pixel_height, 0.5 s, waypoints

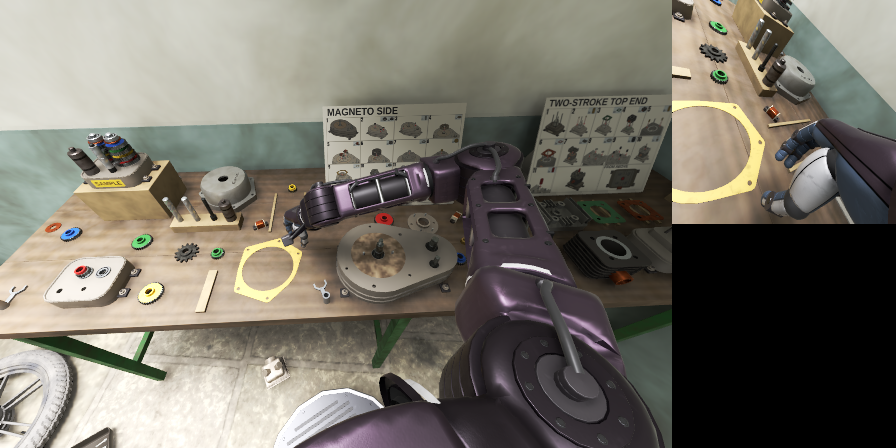R -97 469 367, -4 100 -1, -60 -2 80, 34, tips 12 16 104, 20 62 105, 5 63 105, -8 34 56, -17 33 50. Base. Head -29 49. Camera 557, 0 75 66, 100 0 0

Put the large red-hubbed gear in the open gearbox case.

R302231086500493499503t500497500i500503500m501502500r500500500l500500500 B492482496 E500500
